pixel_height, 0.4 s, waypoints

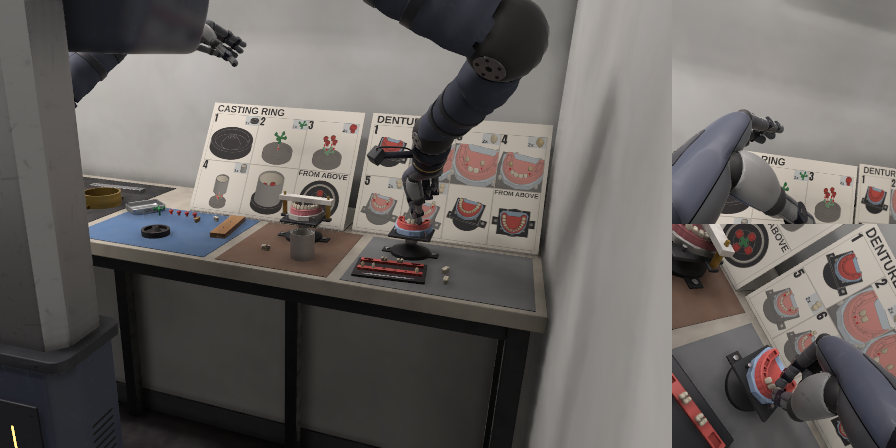R 178 320 1046, 17 98 8, -14 -6 99, 0, tips 15 41 124, 16 56 126, 6 44 66, -10 41 59, -22 40 54. L -221 15 1253, 81 55 19, 2 29 -96, 96, tips 15 12 123, 21 -106 124, 4 -106 125, -13 -107 122, -28 -104 102. Base. Camera 410, 1 31 95, 100 -3 0

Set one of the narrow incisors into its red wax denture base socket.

R416218086t501505498i501495499m500500500r500500500l501500500 L236052395 B500500500
